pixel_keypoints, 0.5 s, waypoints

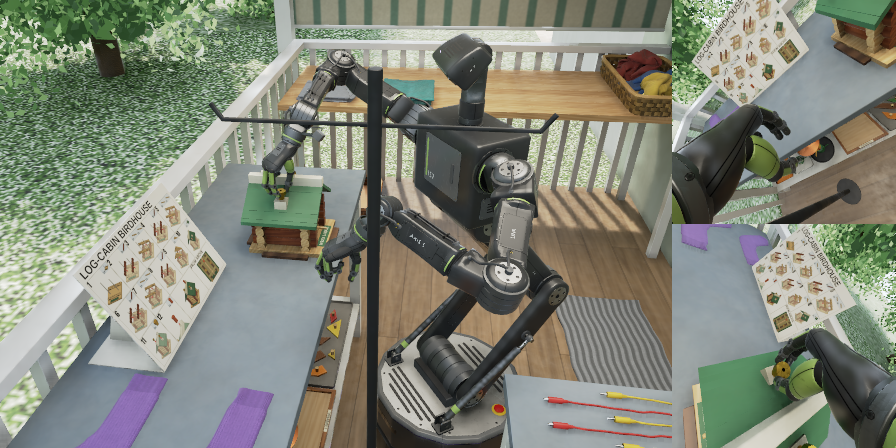R -156 -95 1571, 5 86 51, -81 34 -48, 18, tips 13 31 124, 25 63 126, 6 66 125, -10 43 56, -22 42 51. L 10 127 1335, 2 87 50, 99 7 -15, 37, tips 15 -21 124, 24 -73 125, 7 -73 125, -10 -40 66, -21 -39 60. Base. Camera 942, -3 -85 -53

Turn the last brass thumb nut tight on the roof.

R441392499449451491441449508t506519493i498490497m499490496r500500500l500500500 L502513499514577500494576499t500500500i500500500r500500499l500500500 B500500500
